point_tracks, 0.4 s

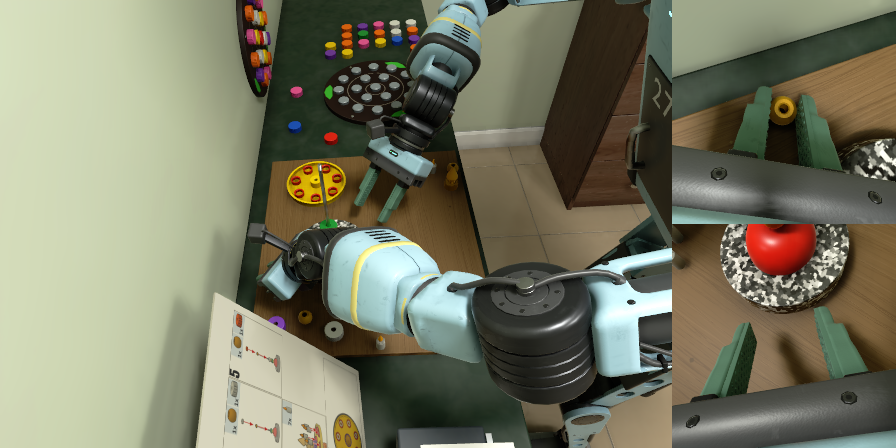R 66 -30 862, -44 85 29, -69 -53 50, 48. L -118 87 836, -51 22 83, 53 -68 51, 21. Base. Camera 1535, -8 -64 -77
0: (403.1, 147.3, 0.827)
1: (385.4, 216.3, 0.845)
2: (358.2, 197.2, 0.880)
10: (298.7, 261.7, 0.737)
11: (275.1, 263.9, 0.847)
12: (261.1, 281.1, 0.826)
base: (0.000, 0.000, 0.000)

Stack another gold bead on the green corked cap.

10: (295.5, 242.7, 0.697)
11: (267.4, 252.0, 0.802)
12: (260.2, 260.6, 0.792)
